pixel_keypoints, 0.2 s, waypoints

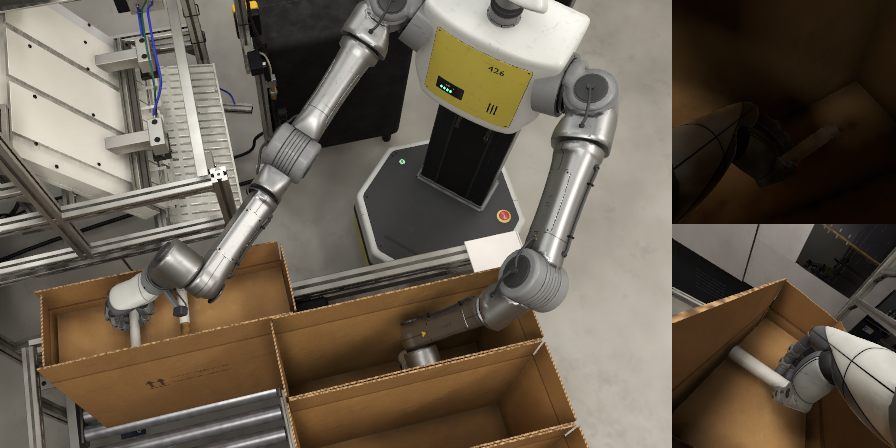R -438 211 1508, -13 53 84, -96 13 -23, 16, tips 16 32 134, 25 64 135, 7 64 135, -11 63 132. L 215 395 1761, 18 74 65, 30 59 -75, 15, tips 16 -33 134, 25 -64 135, 6 -64 135, -11 -62 131. Camera 2368, 1 -40 -91

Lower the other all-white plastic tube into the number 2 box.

R290608500303643499292645501t501514496i499492497m500496499r500498499 L583690514589738517587729510t499486496i499507498m500504498r500501499
